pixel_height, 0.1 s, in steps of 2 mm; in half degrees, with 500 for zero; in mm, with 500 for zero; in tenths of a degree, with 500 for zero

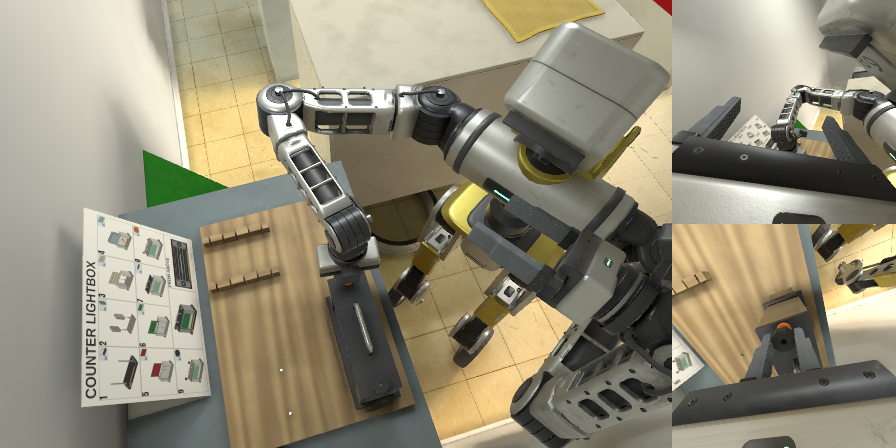R 2 796 294, 0 100 0, 99 0 16, 28. L 175 414 217, -72 6 69, 61 53 59, 110. Base. Camera 1845, -2 89 46, 100 3 0

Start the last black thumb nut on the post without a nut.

R347275522500500500490 B500500500
